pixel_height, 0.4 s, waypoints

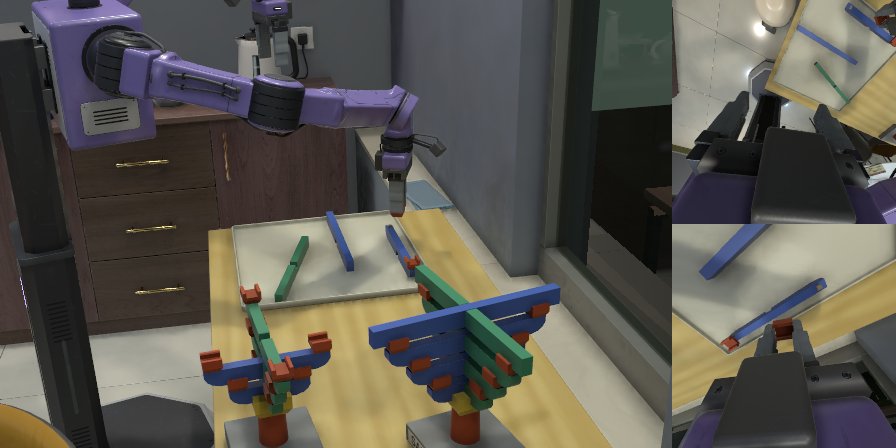R 104 661 1671, -1 100 0, 22 0 97, 26. L -152 370 1834, 0 100 0, 41 0 -91, 94. Base. Camera 772, -2 39 92, 100 4 0

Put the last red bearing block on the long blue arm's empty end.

R390201092500462500474 L272056402 B500500500
